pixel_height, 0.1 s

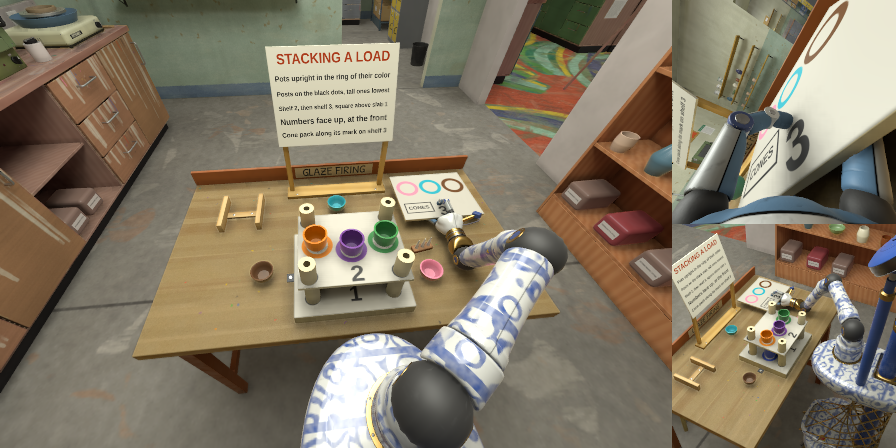R 385 681 709, -9 -2 100, 0 100 2, 40, tips 0 3 135, 33 24 148, -33 23 147. Base. Head -6 49. Camera 738, 0 75 66, 100 0 0

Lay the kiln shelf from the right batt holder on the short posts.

R438200061500500500506t500523468i500485500m502486500
